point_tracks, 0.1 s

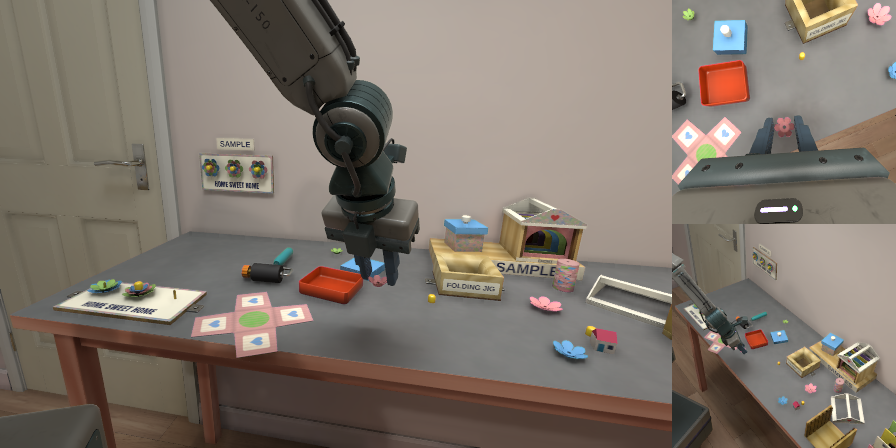R 62 69 472, 19 76 62, 88 14 -45, 29. Base. Camera 294, 2 -96 -26
0: (366.7, 205.0, 0.397)
1: (362.2, 267.7, 0.483)
2: (394.4, 274.9, 0.461)
base: (0.000, 0.000, 0.000)

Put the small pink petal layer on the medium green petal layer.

0: (328.1, 201.5, 0.408)
1: (325.6, 264.4, 0.492)
2: (355.9, 269.7, 0.475)
